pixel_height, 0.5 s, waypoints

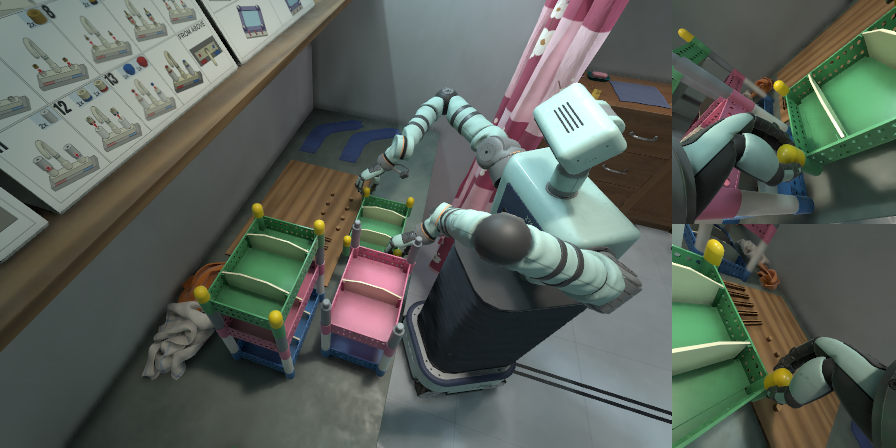R 135 802 846, -3 100 -3, -99 -3 -11, 18, tips 12 24 105, 20 55 106, 5 55 105. L 211 800 567, 0 100 0, 100 0 3, 18, tips 13 -23 104, 21 -55 105, 5 -54 104. Base. Camera 935, 2 76 65, 100 -3 0

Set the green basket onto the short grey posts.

R369167241500500500486t502519494i498489497m500493497 L403231243499499499485t501483495i498511497m500506498 B500500500
